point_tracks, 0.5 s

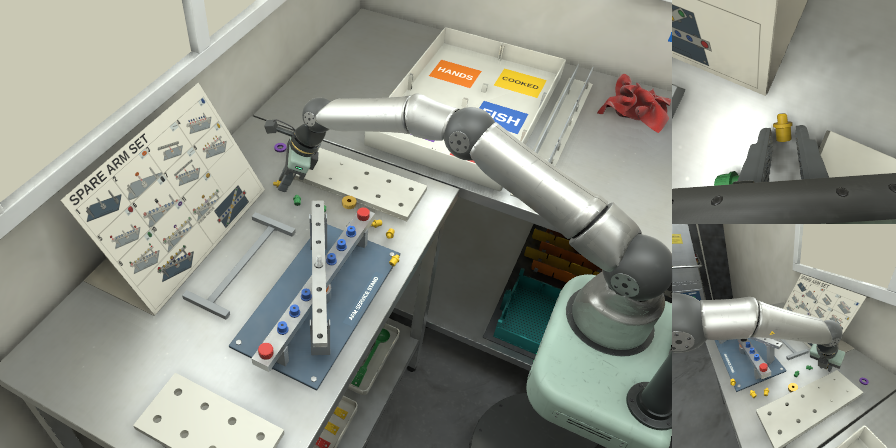R -127 -102 1575, -41 62 67, 1 -73 68, 23. Camera 1089, 0 -68 -73
0: (301.2, 146.8, 1.495)
1: (282.3, 187.2, 1.560)
2: (283.3, 175.3, 1.589)

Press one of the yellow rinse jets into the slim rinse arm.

0: (304.8, 139.0, 1.479)
1: (285.6, 177.7, 1.550)
2: (286.3, 172.3, 1.565)
